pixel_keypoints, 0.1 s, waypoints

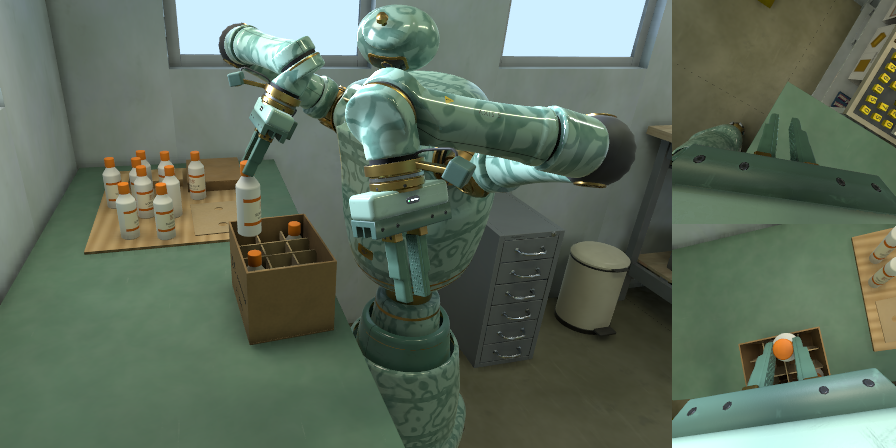R -163 -107 945, -46 85 24, -32 -42 85, 25. L 90 76 602, 16 98 14, -84 21 -49, 16. Base. Camera 617, 4 -90 -43

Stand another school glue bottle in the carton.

R440338507413429512410420503 L560445500 B500500501
